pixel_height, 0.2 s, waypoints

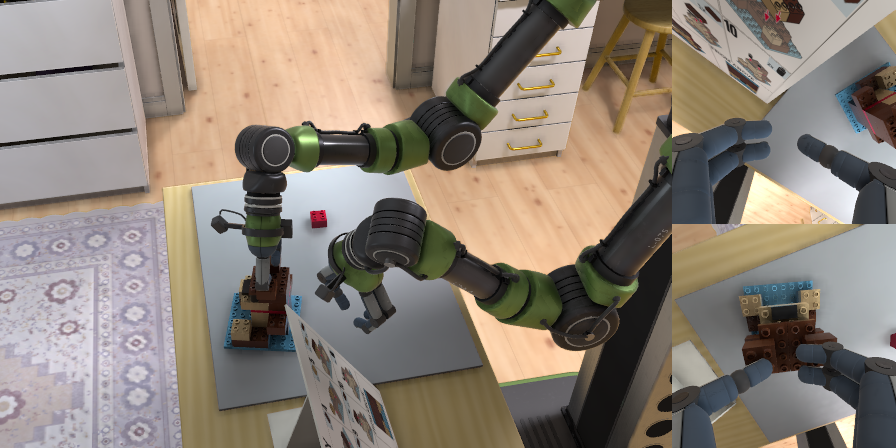R -115 1054 1002, 0 100 9, 5 -9 99, 22, tips 0 -19 128, 12 19 130, -12 20 130. L 29 1012 871, 0 100 0, -73 0 68, 23, tips 0 21 129, 12 -19 130, -12 -20 130. Base. Camera 1200, 0 68 73, 100 0 0

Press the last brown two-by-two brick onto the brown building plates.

R268274140501500499502t500498502i500499500m500500500 L353315188500500500501t500500500i500501500m500500500 B500500500
